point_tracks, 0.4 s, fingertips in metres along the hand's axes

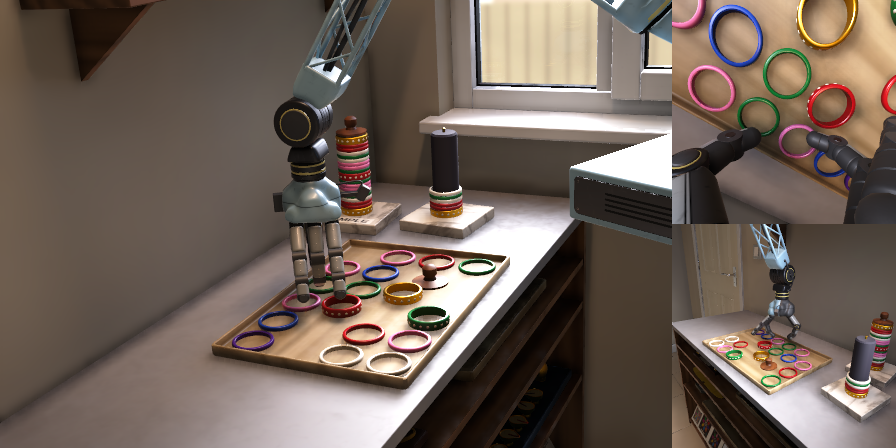R -32 84 1648, 8 94 34, 8 33 -94, 57, tips 0 -41 165, 30 125 157, 0 39 167, -30 124 157. Camera 671, -8 -94 -33
0: (311.0, 206.6, 1.608)
1: (315.7, 262.5, 1.685)
2: (318.3, 279.1, 1.612)
3 thumb: (0.000, -0.041, 0.165)
4 index: (0.030, 0.125, 0.157)
5 middle: (0.000, 0.039, 0.167)
6 ring: (-0.030, 0.124, 0.157)

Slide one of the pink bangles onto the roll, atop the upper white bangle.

0: (296.8, 217.4, 1.586)
1: (299.5, 274.2, 1.662)
2: (307.0, 290.6, 1.590)
